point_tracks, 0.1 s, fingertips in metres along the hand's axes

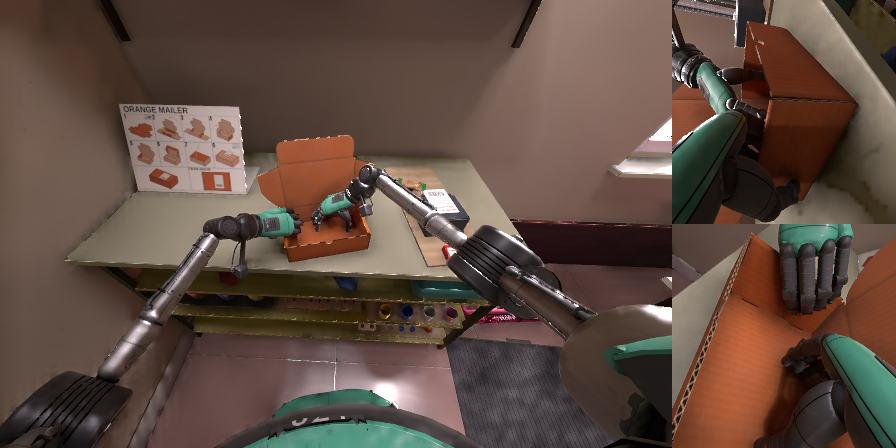R -10 13 719, -1 67 74, -100 -6 4, 82, tips 15 -1 124, 21 96 126, 4 95 125, -12 96 122, -27 96 107. L -149 18 686, -2 5 100, -99 15 -3, 21, tips 15 -32 123, 21 -70 125, 4 -66 125, -12 -64 122, -27 -66 109. Base. Head -7 44. Camera 549, 1 -69 -73
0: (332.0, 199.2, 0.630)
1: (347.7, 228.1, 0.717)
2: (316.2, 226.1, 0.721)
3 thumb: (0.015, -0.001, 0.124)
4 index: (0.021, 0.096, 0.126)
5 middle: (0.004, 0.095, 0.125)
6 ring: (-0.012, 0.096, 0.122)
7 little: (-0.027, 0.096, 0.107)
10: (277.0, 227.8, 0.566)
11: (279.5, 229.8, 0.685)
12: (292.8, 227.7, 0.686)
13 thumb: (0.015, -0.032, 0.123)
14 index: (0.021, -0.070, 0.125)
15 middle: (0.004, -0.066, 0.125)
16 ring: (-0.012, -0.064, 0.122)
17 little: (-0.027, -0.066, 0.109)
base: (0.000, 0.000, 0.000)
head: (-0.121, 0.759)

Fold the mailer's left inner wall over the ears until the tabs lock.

0: (333.8, 204.0, 0.643)
1: (349.1, 232.1, 0.730)
2: (317.8, 230.2, 0.733)
4 index: (0.021, 0.095, 0.126)
5 middle: (0.004, 0.097, 0.125)
6 ring: (-0.012, 0.097, 0.122)
7 little: (-0.028, 0.097, 0.106)
10: (275.8, 229.5, 0.569)
11: (281.7, 229.1, 0.689)
12: (289.2, 228.0, 0.689)
13 thumb: (0.016, -0.039, 0.122)
14 index: (0.020, -0.062, 0.124)
15 middle: (0.004, -0.061, 0.124)
16 ring: (-0.012, -0.062, 0.122)
17 little: (-0.028, -0.064, 0.109)
